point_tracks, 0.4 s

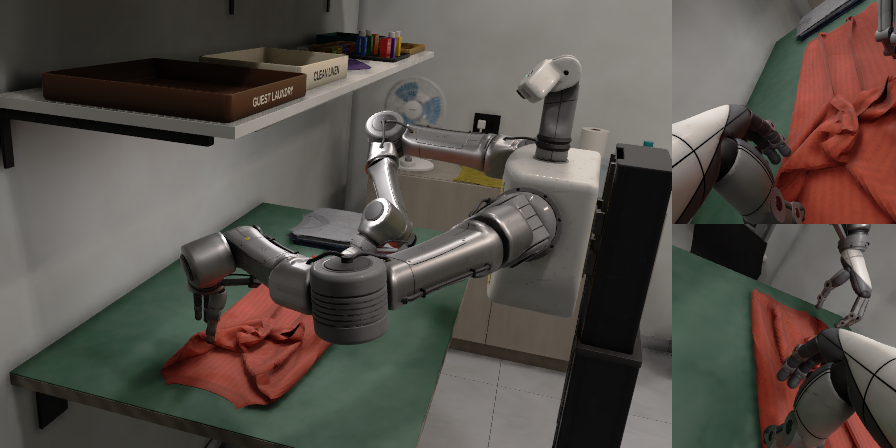R 4 199 1432, -10 95 31, -81 10 -58, 53, tips 13 16 134, 25 85 135, 6 86 135, -11 86 132. L -245 201 1303, -11 91 41, 17 42 -89, 54, tips 13 -15 134, 25 -86 135, 7 -86 135, -11 -87 131. Base. Camera 720, 6 -94 -33
0: (342.7, 263.4, 1.395)
1: (350.1, 311.5, 1.453)
2: (323.0, 317.6, 1.411)
3: (0.013, 0.016, 0.134)
4: (0.025, 0.085, 0.135)
5: (0.006, 0.086, 0.135)
6: (-0.011, 0.086, 0.132)
10: (213.3, 271.5, 1.253)
11: (211.3, 335.4, 1.269)
12: (211.3, 314.3, 1.336)
13: (0.013, -0.015, 0.134)
14: (0.025, -0.086, 0.135)
15: (0.007, -0.086, 0.135)
16: (-0.011, -0.087, 0.131)
base: (0.000, 0.000, 0.000)

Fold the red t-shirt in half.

0: (331.1, 277.3, 1.327)
1: (338.6, 326.3, 1.388)
2: (313.3, 335.4, 1.340)
3: (0.013, 0.017, 0.134)
5: (0.006, 0.085, 0.135)
10: (200.4, 276.0, 1.248)
11: (196.4, 340.3, 1.262)
12: (202.6, 320.1, 1.329)
13: (0.013, -0.016, 0.134)
16: (-0.011, -0.086, 0.131)
